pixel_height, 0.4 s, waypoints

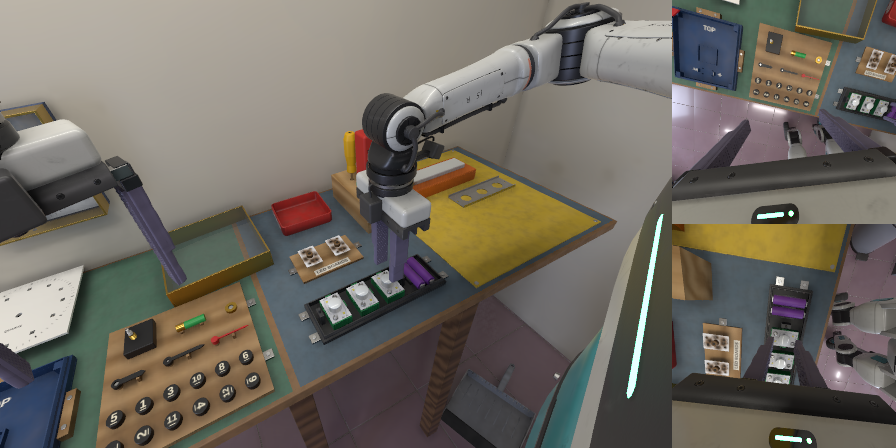R 59 405 382, 0 100 0, 44 0 -90, 38. L -243 231 177, 0 100 0, 67 0 75, 128. Base. Camera 474, -5 62 78, 100 9 0

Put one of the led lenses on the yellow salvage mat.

R386276039500500500500 L104312243
